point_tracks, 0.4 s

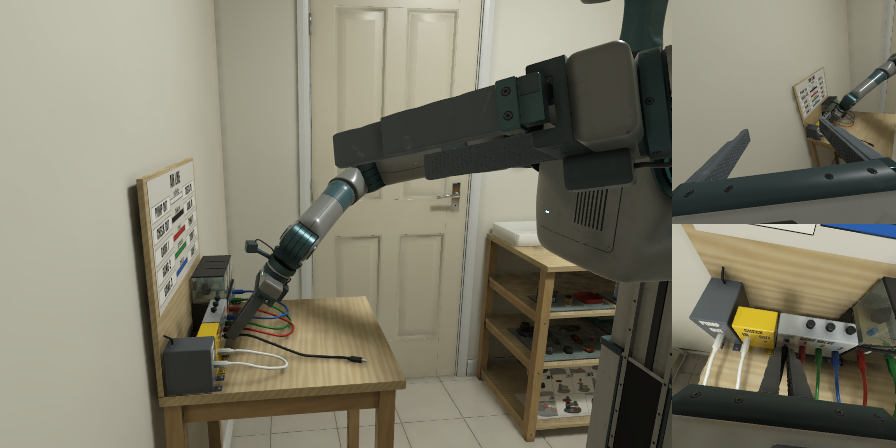R -237 247 1013, -59 80 11, -13 -23 97, 11. L 54 -55 365, -78 9 62, 62 -2 78, 128. Base. Camera 1380, 0 -97 -23
0: (262.3, 289.5, 0.999)
1: (231.7, 333.3, 0.998)
2: (233.1, 327.1, 1.028)
10: (558.1, 124.0, 0.290)
11: (439.1, 164.9, 0.422)
12: (346.3, 146.6, 0.307)
base: (0.000, 0.000, 0.000)

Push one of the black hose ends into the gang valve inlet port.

0: (255.1, 290.9, 0.998)
1: (223.4, 332.8, 1.001)
2: (224.4, 328.7, 1.020)
10: (557.8, 124.4, 0.290)
11: (438.8, 165.2, 0.422)
12: (345.8, 147.0, 0.306)
base: (0.000, 0.000, -0.001)
